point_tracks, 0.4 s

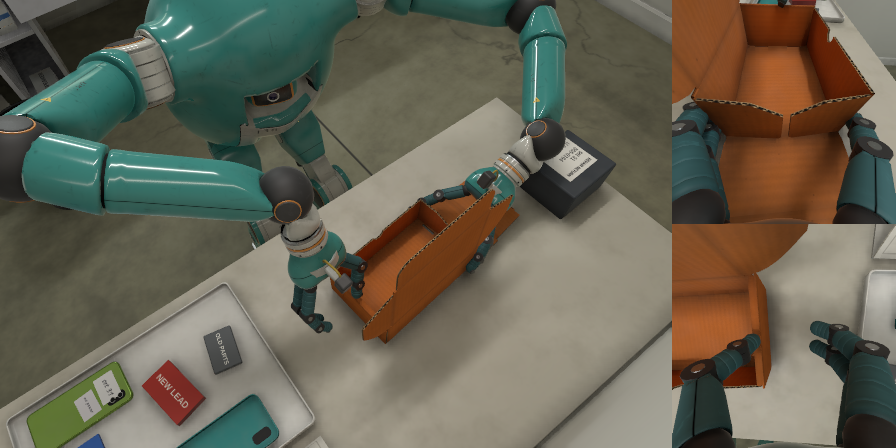R 5 127 750, 29 69 66, -76 59 -29, 54, tips 0 -35 144, 12 36 146, -12 36 147. L 194 21 864, -68 71 18, -59 -68 44, 126, tips 0 76 145, 12 -76 144, -12 -73 146. Base. Camera 794, -5 -51 -86
0: (313.7, 254.1, 0.672)
1: (355.9, 289.2, 0.761)
2: (320.5, 319.3, 0.740)
3: (0.000, -0.035, 0.144)
4: (0.012, 0.036, 0.146)
5: (-0.012, 0.036, 0.147)
10: (492.0, 186.8, 0.842)
11: (415.7, 207.9, 0.896)
12: (471.4, 263.9, 0.831)
13: (0.000, 0.076, 0.145)
14: (0.012, -0.076, 0.144)
15: (-0.012, -0.073, 0.146)
base: (0.000, 0.000, 0.000)

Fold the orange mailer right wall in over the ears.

0: (314.5, 259.3, 0.683)
1: (355.5, 292.8, 0.774)
2: (318.3, 324.0, 0.751)
3: (0.000, -0.039, 0.146)
5: (-0.012, 0.036, 0.146)
10: (492.2, 187.0, 0.842)
11: (417.2, 209.4, 0.894)
12: (470.2, 262.7, 0.833)
13: (0.000, 0.063, 0.149)
14: (0.012, -0.073, 0.145)
15: (-0.012, -0.058, 0.151)
